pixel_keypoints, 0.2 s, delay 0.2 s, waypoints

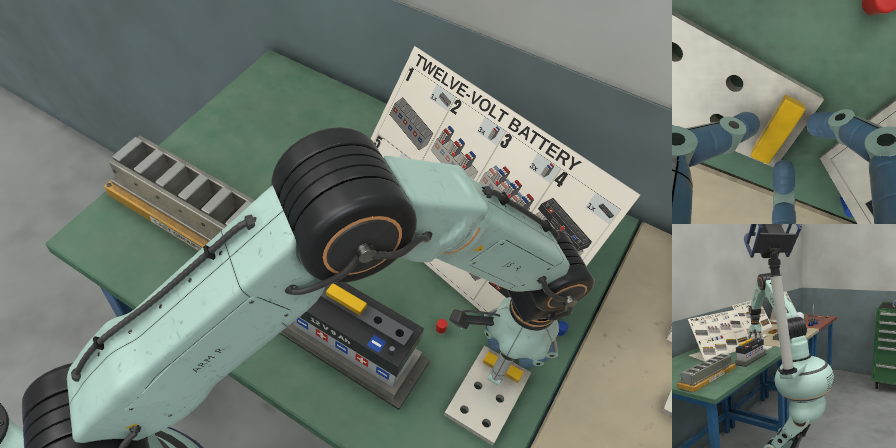R 259 205 974, 0 59 81, 57 -66 49, 41, tips 0 -29 146, 25 14 147, -24 14 146. Base. Camera 938, 1 -59 -80

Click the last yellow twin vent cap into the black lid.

R687648505660723507675683503t500506500i495497500m504498500 B500500500
